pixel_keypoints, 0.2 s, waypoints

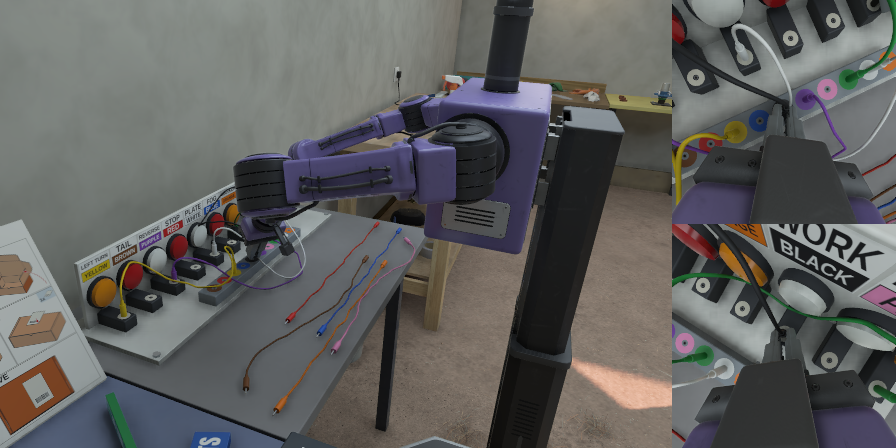R -204 -28 1489, -55 81 18, -29 -40 87, 9. L -202 67 1260, -33 58 74, 84 -18 51, 8. Base. Camera 634, 4 -92 -40

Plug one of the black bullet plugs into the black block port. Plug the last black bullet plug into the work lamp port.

R449443505430497509428493503 L427509511422552507414555510 B500500500
